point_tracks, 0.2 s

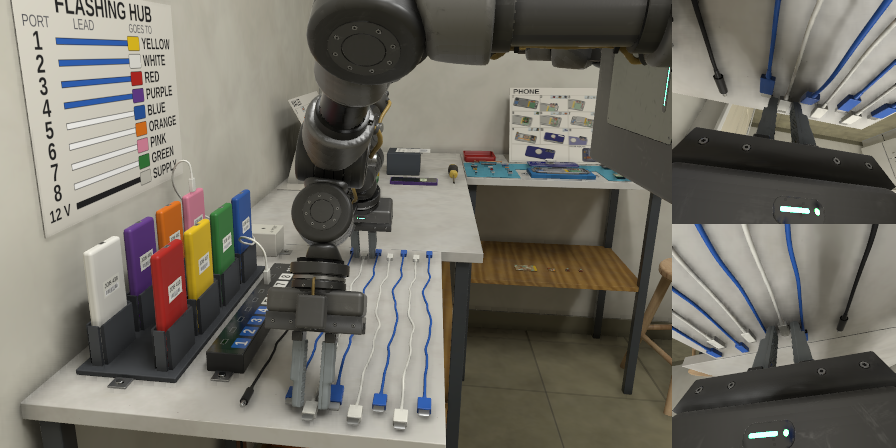R 57 53 1182, 7 75 66, -99 -4 15, 19. L -28 196 678, -6 99 -16, 99 4 -15, 19. Base. Camera 394, 0 -96 -28
0: (360.9, 203.1, 1.103)
1: (373.4, 250.3, 1.179)
2: (353.7, 249.4, 1.185)
10: (317.6, 289.8, 0.697)
11: (327.1, 397.0, 0.675)
12: (293.6, 394.1, 0.681)
base: (0.000, 0.000, 0.000)

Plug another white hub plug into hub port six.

0: (360.9, 203.1, 1.103)
1: (368.6, 250.1, 1.180)
2: (358.4, 249.7, 1.183)
10: (317.5, 291.4, 0.698)
11: (318.9, 397.8, 0.677)
12: (301.7, 396.3, 0.680)
